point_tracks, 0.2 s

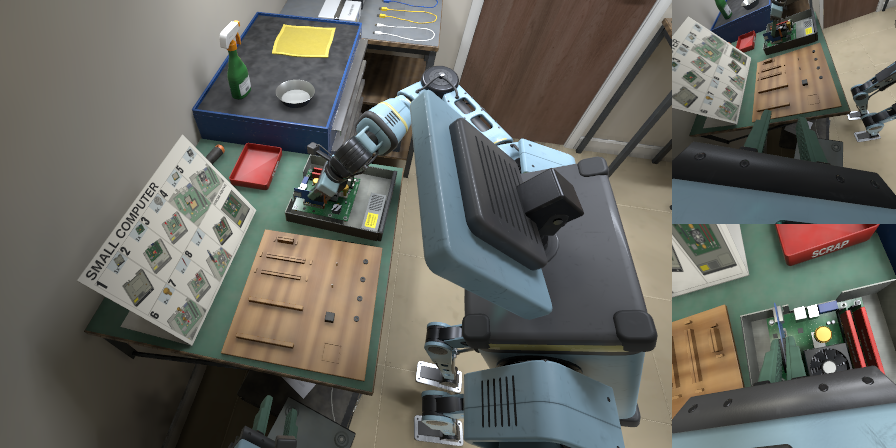R -64 -87 1093, -51 38 77, 26 -78 56, 8. L -91 298 605, 0 -32 95, 82 55 18, 36. Base. Camera 911, 0 -59 -81
0: (333.9, 172.1, 1.001)
1: (311.2, 196.1, 1.086)
2: (314.1, 188.9, 1.101)
10: (263.8, 484.7, 0.491)
11: (292.3, 419.4, 0.610)
12: (262.5, 403.2, 0.600)
base: (0.000, 0.000, 0.000)

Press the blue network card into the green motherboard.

0: (333.2, 176.7, 1.020)
1: (312.9, 199.8, 1.108)
2: (314.9, 194.7, 1.119)
10: (262.6, 483.4, 0.492)
11: (291.4, 418.5, 0.610)
12: (261.6, 402.3, 0.601)
